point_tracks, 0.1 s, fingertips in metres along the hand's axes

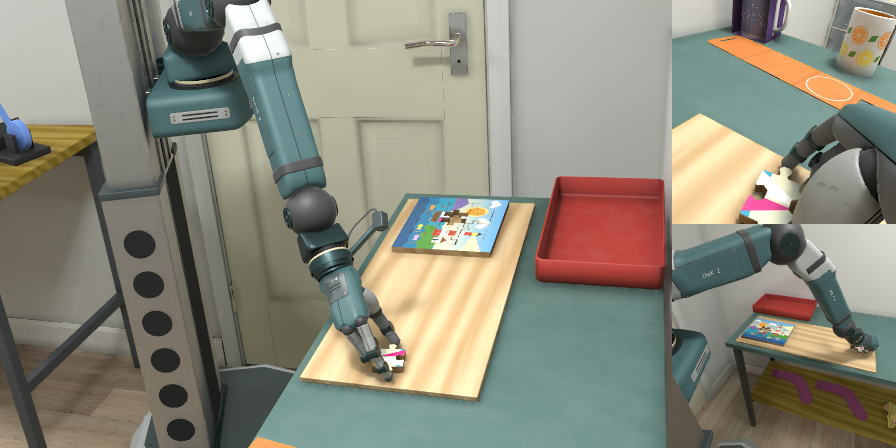R 74 184 1200, 58 78 26, -17 42 -89, 47, tips 16 4 124, 15 89 126, 7 43 74. Camera 699, -10 -90 -42
0: (338.6, 289.2, 1.169)
1: (390.6, 340.9, 1.229)
2: (384.9, 367.4, 1.170)
3 thumb: (0.016, 0.004, 0.124)
4 index: (0.015, 0.089, 0.126)
5 middle: (0.007, 0.043, 0.074)

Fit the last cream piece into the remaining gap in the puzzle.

0: (340.5, 288.5, 1.167)
1: (389.8, 342.3, 1.227)
2: (385.7, 366.2, 1.172)
3 thumb: (0.016, 0.009, 0.124)
4 index: (0.015, 0.085, 0.126)
5 middle: (0.007, 0.043, 0.073)
